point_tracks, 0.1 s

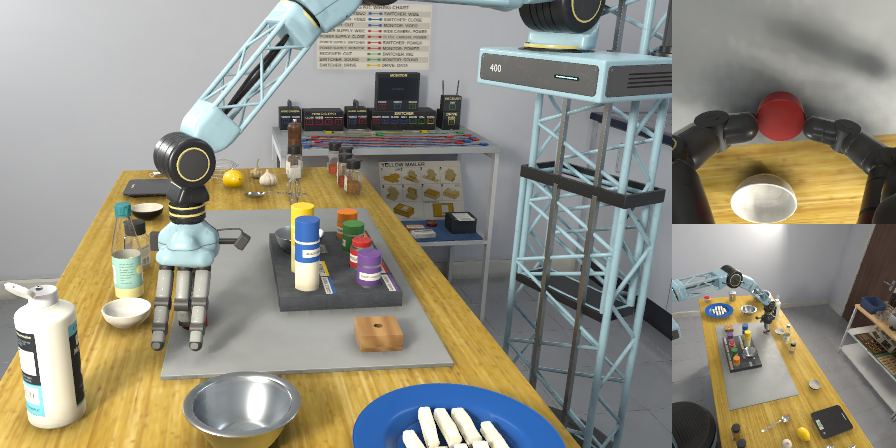R -249 159 1192, -1 95 31, -2 31 -95, 38, tips 0 -35 158, 30 122 160, 0 27 160, -30 119 162. Base. Camera 1455, 2 -95 -31
0: (188.7, 249.6, 1.156)
1: (195.9, 307.0, 1.220)
2: (188.8, 321.5, 1.165)
3: (0.000, -0.035, 0.158)
4: (0.030, 0.122, 0.160)
5: (0.000, 0.027, 0.160)
6: (-0.030, 0.119, 0.162)
base: (0.000, 0.000, 0.000)

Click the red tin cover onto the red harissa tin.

0: (188.5, 248.2, 1.155)
1: (194.9, 307.7, 1.212)
2: (189.7, 318.2, 1.171)
3: (0.000, -0.032, 0.158)
4: (0.030, 0.124, 0.158)
5: (0.000, 0.025, 0.159)
6: (-0.030, 0.125, 0.157)
